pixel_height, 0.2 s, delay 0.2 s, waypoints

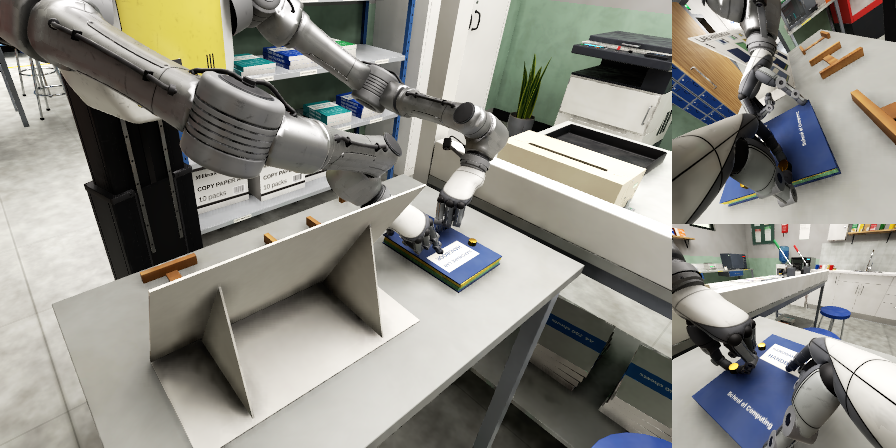R 199 527 757, 29 85 44, 81 3 -59, 70, tips 9 -10 133, 16 107 136, 7 47 81, -11 43 72. L 279 538 826, -1 100 -3, 58 3 82, 3, tips 17 -37 122, 19 -65 123, 7 -47 75, -11 -44 67. Base. Camera 565, 2 55 84, 100 -4 0

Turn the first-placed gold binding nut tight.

R413243024500500500485t501504501i496493501m500500500r500500500 L444227027500559501497t500492497i502508496m500500498r500500498 B500500500
